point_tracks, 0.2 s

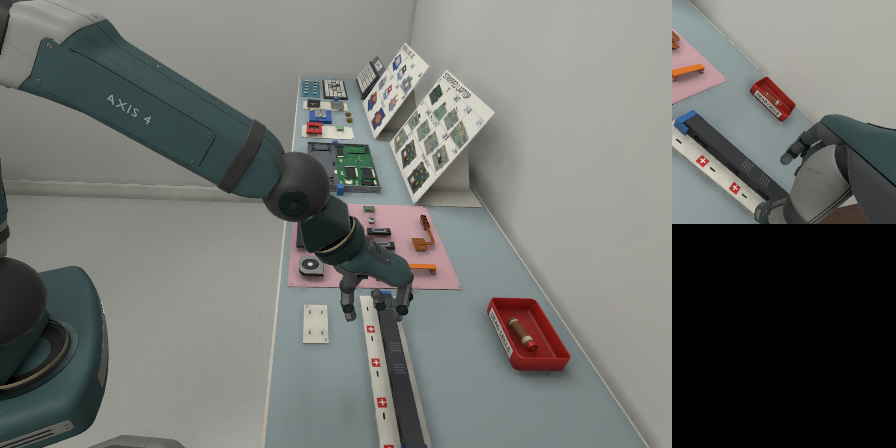R 55 126 579, -6 83 55, 100 3 7, 33, tips 15 14 124, 15 81 126, 6 44 74. Base. Camera 555, 7 -83 -55
0: (384.8, 244.2, 0.512)
1: (355.0, 311.8, 0.577)
2: (392.1, 312.2, 0.581)
3: (0.015, 0.014, 0.124)
4: (0.015, 0.081, 0.126)
5: (0.006, 0.044, 0.074)
base: (0.000, 0.000, 0.000)

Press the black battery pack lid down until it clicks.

0: (372.7, 223.5, 0.494)
1: (342.9, 295.5, 0.558)
2: (381.6, 296.2, 0.562)
3: (0.015, 0.013, 0.124)
4: (0.015, 0.080, 0.125)
